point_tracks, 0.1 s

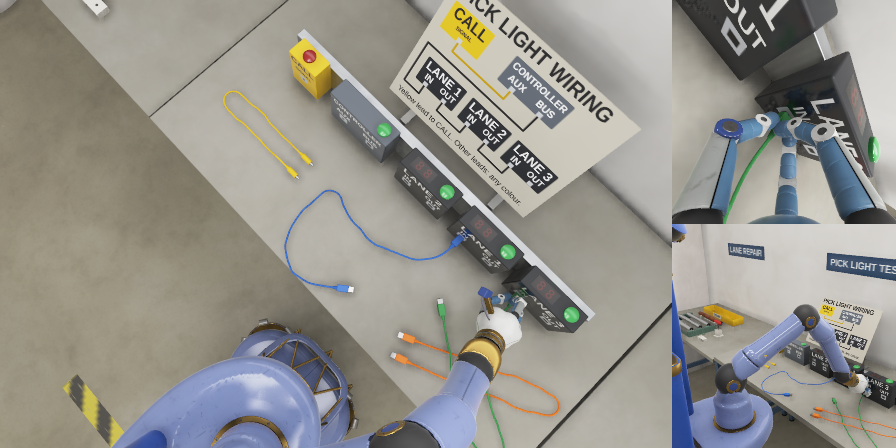R 395 171 1063, 57 -41 71, 82 36 -45, 3, tips 0 -15 146, -2 -3 138, -3 9 145. Base. Camera 1143, -1 -17 -98
0: (495.0, 331.1, 0.977)
1: (508.0, 298.0, 1.068)
2: (518.2, 302.4, 1.058)
3: (0.000, -0.015, 0.146)
4: (-0.002, -0.003, 0.138)
5: (-0.003, 0.009, 0.145)
base: (0.000, 0.000, 0.000)

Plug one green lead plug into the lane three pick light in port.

0: (494.3, 331.9, 0.979)
1: (507.1, 298.8, 1.070)
2: (517.7, 303.4, 1.059)
3: (0.000, -0.013, 0.146)
4: (0.007, 0.004, 0.146)
5: (-0.007, 0.004, 0.146)
